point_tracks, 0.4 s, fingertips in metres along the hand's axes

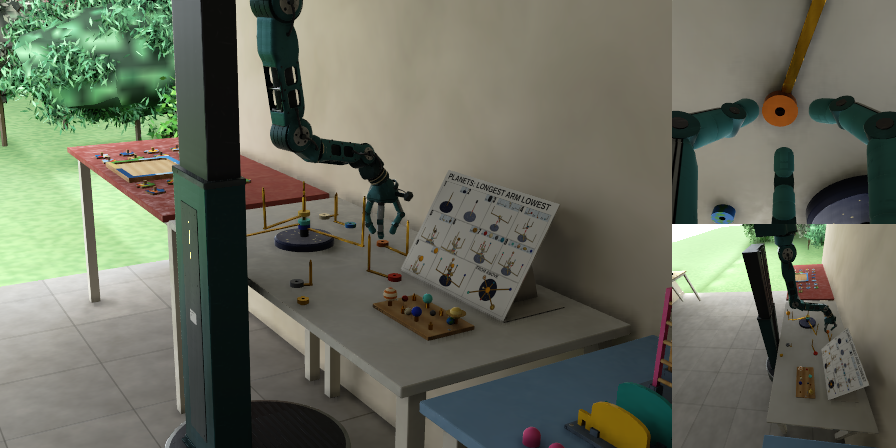R 137 20 2525, 0 96 28, -93 10 -35, 48, tips 0 -32 152, 28 16 152, -28 16 153. Base. Camera 769, 0 -96 -28
0: (381.9, 190.4, 2.491)
1: (391.6, 228.6, 2.536)
2: (370.7, 230.9, 2.513)
3 thumb: (0.000, -0.032, 0.152)
4 index: (0.028, 0.016, 0.152)
5 middle: (-0.028, 0.016, 0.153)
base: (0.000, 0.000, 0.000)

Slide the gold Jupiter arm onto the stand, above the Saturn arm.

0: (382.6, 199.7, 2.503)
1: (392.1, 237.7, 2.548)
2: (371.2, 239.9, 2.525)
5 middle: (-0.028, 0.016, 0.152)
